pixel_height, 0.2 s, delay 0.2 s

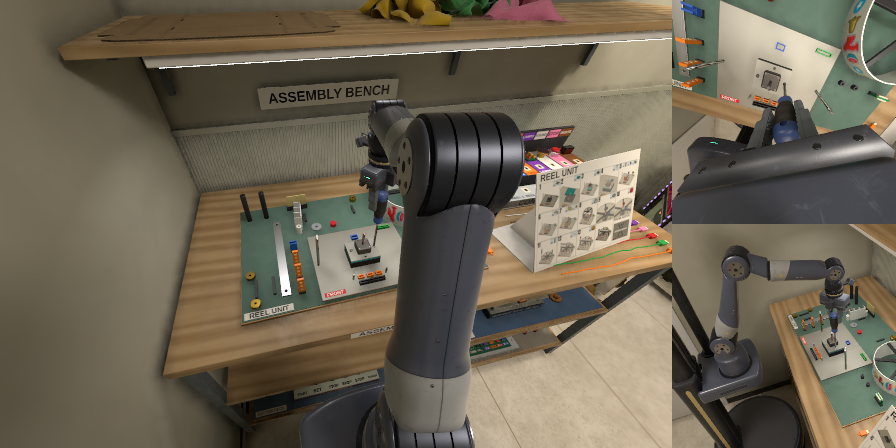R 109 460 556, 1 100 -1, 65 0 76, 31. Base. Camera 688, 0 70 72, 100 0 0

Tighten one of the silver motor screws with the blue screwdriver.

R377202223499551500491 B500500500
